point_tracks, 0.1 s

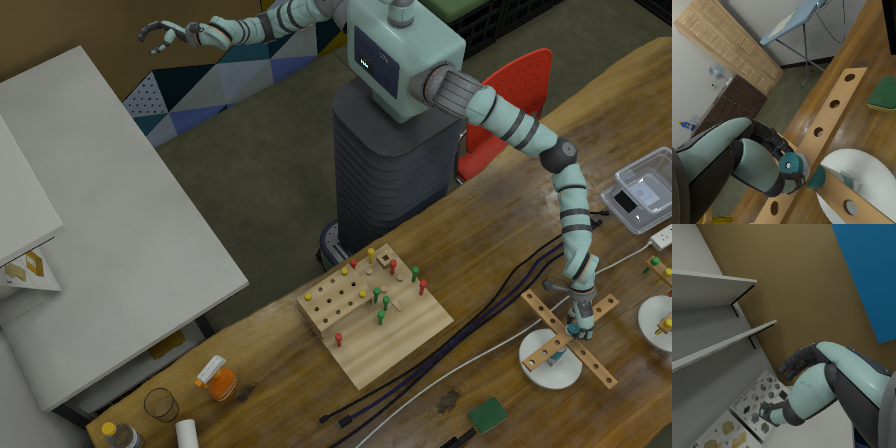R -515 -491 1718, -80 60 -6, -59 -76 28, 42, tips 13 12 104, 18 67 105, 3 67 105. L 616 271 1630, 3 48 87, -32 -82 47, 24, tips 13 -20 105, 18 -56 105, 3 -57 106. Base. Camera 1809, -3 -50 -87
0: (182.1, 17.6, 1.725)
1: (152.1, 50.8, 1.709)
2: (140.6, 35.3, 1.727)
3: (0.013, 0.012, 0.104)
4: (0.018, 0.067, 0.105)
5: (0.003, 0.067, 0.105)
10: (587.8, 310.8, 1.525)
11: (568.5, 319.9, 1.640)
12: (577.1, 335.3, 1.620)
13: (0.013, -0.020, 0.105)
14: (0.018, -0.056, 0.105)
15: (0.003, -0.057, 0.106)
base: (0.000, 0.000, 0.000)

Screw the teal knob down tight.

0: (182.1, 17.6, 1.725)
1: (152.1, 50.9, 1.709)
2: (140.5, 35.4, 1.727)
4: (0.017, 0.066, 0.105)
10: (589.0, 310.7, 1.524)
11: (573.5, 322.5, 1.635)
12: (574.6, 333.2, 1.621)
13: (0.011, -0.025, 0.103)
14: (0.017, -0.054, 0.104)
15: (0.004, -0.055, 0.105)
